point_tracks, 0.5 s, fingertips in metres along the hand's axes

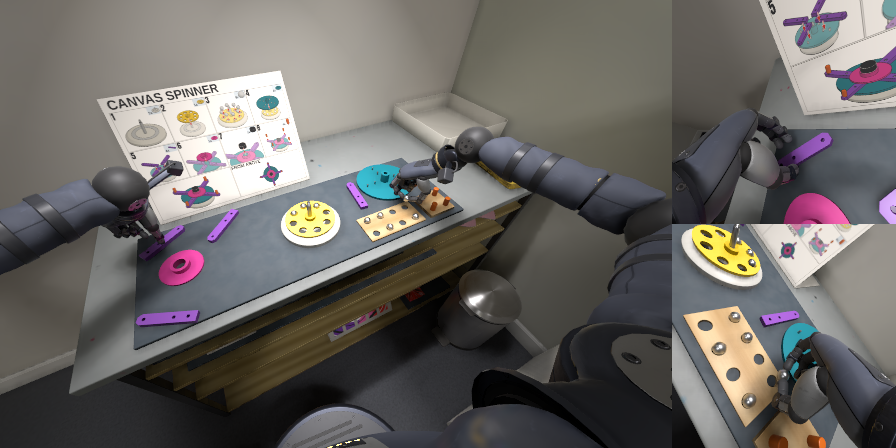R 196 -68 704, 0 68 74, -82 -42 39, 5, tips 17 32 106, 18 61 107, 7 44 69, -10 40 61, -21 39 56. L -438 27 603, 0 68 74, 88 36 -33, 32, tips 15 -23 125, 24 -70 126, 6 -70 125, -10 -40 66, -21 -39 59. Base. Camera 1363, 0 -68 -74
0: (415.0, 162.0, 0.616)
1: (409.4, 200.4, 0.700)
2: (401.0, 197.0, 0.709)
3 thumb: (0.017, 0.032, 0.106)
4 index: (0.018, 0.061, 0.107)
5 middle: (0.007, 0.044, 0.069)
6 ring: (-0.010, 0.040, 0.061)
7 little: (-0.021, 0.039, 0.056)
10: (120.7, 196.5, 0.514)
11: (159.1, 238.3, 0.594)
12: (145.2, 230.3, 0.611)
13 thumb: (0.015, -0.023, 0.125)
14 index: (0.024, -0.070, 0.126)
15 middle: (0.006, -0.070, 0.125)
16 ring: (-0.010, -0.040, 0.066)
17 little: (-0.021, -0.039, 0.059)
base: (0.000, 0.000, 0.000)

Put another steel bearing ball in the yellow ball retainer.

0: (395.8, 138.0, 0.550)
1: (391.4, 183.1, 0.635)
2: (383.4, 180.5, 0.642)
3 thumb: (0.017, 0.034, 0.105)
4 index: (0.019, 0.057, 0.106)
5 middle: (0.007, 0.044, 0.067)
6 ring: (-0.011, 0.042, 0.059)
7 little: (-0.021, 0.040, 0.054)
10: (120.6, 196.5, 0.514)
11: (159.1, 238.4, 0.594)
12: (145.1, 230.3, 0.611)
13 thumb: (0.015, -0.022, 0.125)
